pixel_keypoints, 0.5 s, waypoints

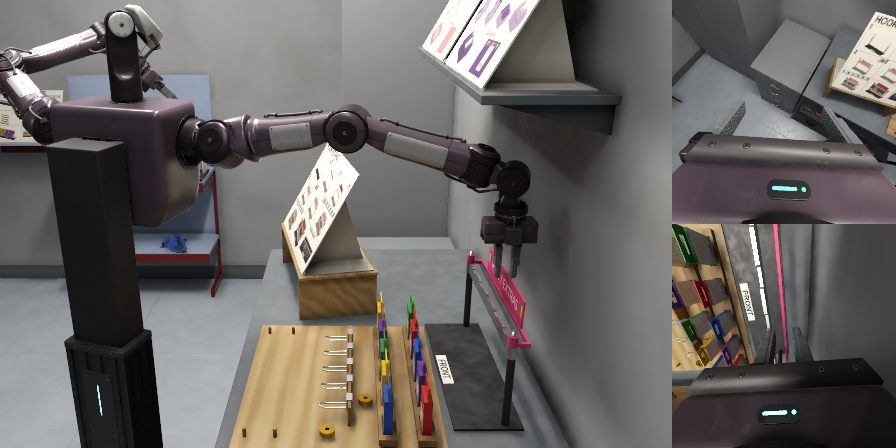R 369 103 1429, 0 94 33, 100 -1 1, 23. L -516 -398 2080, 63 58 52, 42 30 -85, 110. Base. Camera 827, 0 -94 -33

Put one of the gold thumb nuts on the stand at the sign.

R650463478633547470657541486 L308272500342316500333308500 B500500500
